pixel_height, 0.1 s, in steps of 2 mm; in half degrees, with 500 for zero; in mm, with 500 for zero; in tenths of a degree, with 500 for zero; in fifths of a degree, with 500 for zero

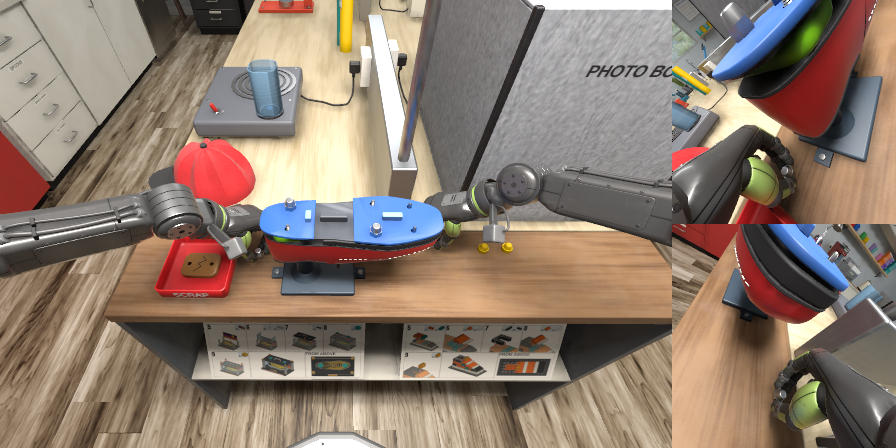R 197 550 412, 1 100 -1, -89 2 46, 14, tips 15 31 124, 24 60 125, 7 60 125, -10 41 62, -22 40 56. L -157 549 387, 0 100 -2, -61 -2 -79, 14, tips 15 -31 124, 24 -60 125, 6 -60 126, -10 -41 62, -22 -40 56. Base. Head 0 50. Camera 1387, 0 77 64, 100 0 0

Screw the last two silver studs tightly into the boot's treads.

R431238424500500500486t500504499i500499500m500498499r500500500l500500500 L257247424500500500486t500497499i500501499m500502499r500500500l500500500 B500500500
